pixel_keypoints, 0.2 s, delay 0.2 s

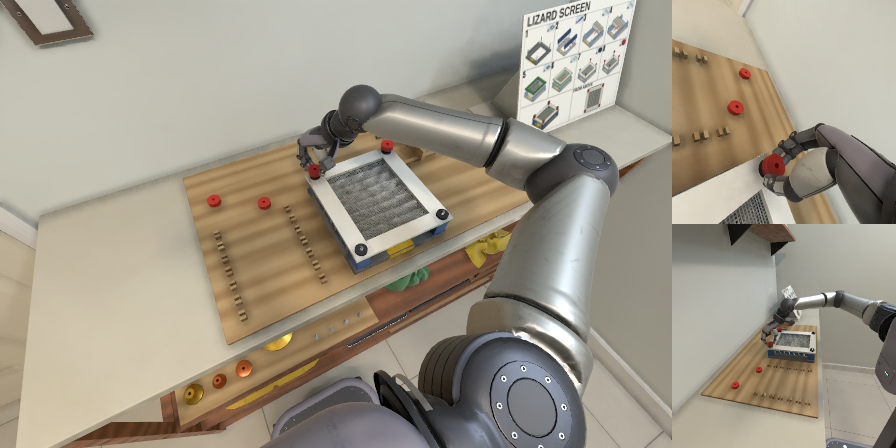R -46 -120 620, 0 56 83, -79 -51 35, 21, tips 12 21 104, 21 55 106, 4 55 105, -8 36 46. Base. Head -27 56. Camera 1418, 0 -56 -83

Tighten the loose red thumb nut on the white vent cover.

R473344500480421501475410498t503519494i498489497m500491497r500500500 B500500500
